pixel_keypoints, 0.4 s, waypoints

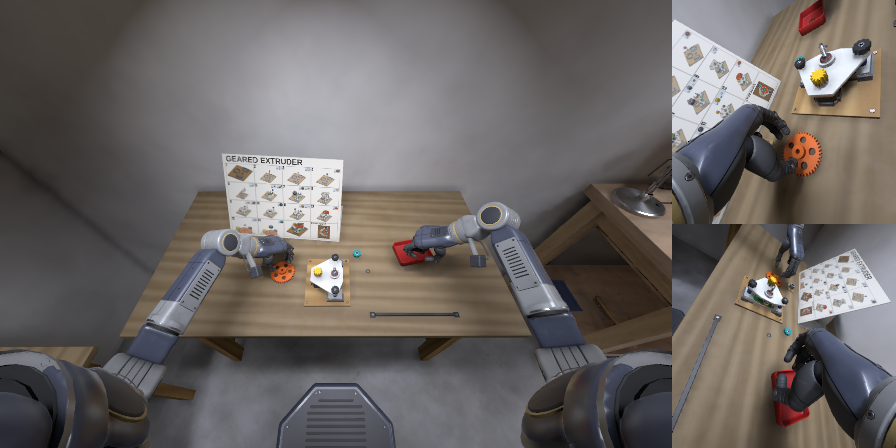R 251 104 703, -1 64 77, -94 -26 21, 10, tips 17 29 107, 17 65 108, 6 43 74, -10 40 66, -22 39 59. L -181 129 769, 0 64 77, -76 51 -42, 39, tips 15 -20 124, 23 -74 125, 6 -74 125, -10 -40 66, -21 -39 59. Base. Head 0 50. Camera 733, 0 -64 -77

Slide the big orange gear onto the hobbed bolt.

R595514499590553498576547501t500500500i500500500m500500500r500500499l500500500 L438536541437574534454557538t500500500i500500500m500500500r499500499l500500500 B500500500
